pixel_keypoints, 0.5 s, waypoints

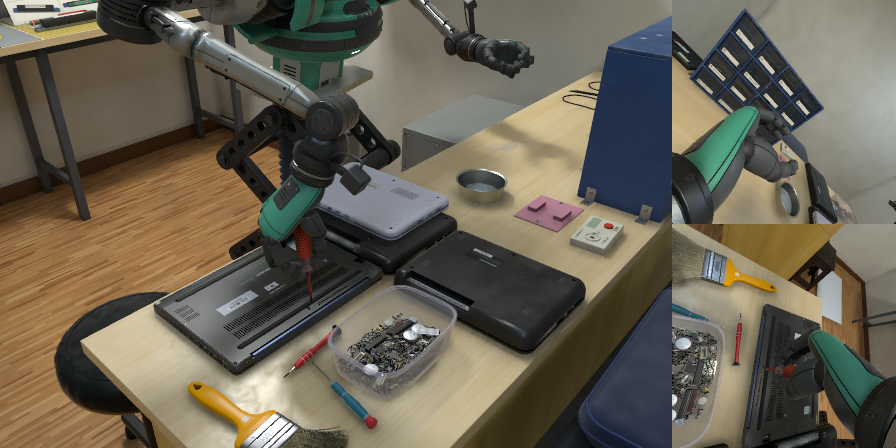R -43 58 855, 25 71 66, -90 43 -12, 10, tips 16 33 124, 24 59 125, 6 57 125, -10 44 56, -22 42 50. L 374 -357 1317, -19 52 -83, -98 -5 20, 42, tips 15 -18 124, 23 -75 126, 6 -75 125, -10 -40 66, -21 -39 60. Base. Camera 584, -2 -86 -51

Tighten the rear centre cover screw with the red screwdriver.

R451470491472552504462566497t500516495i498491497m500496498r500500500l500500500 L667232500652255501686255500t500500500i500500500m500500500r500500499l500500500 B500500500
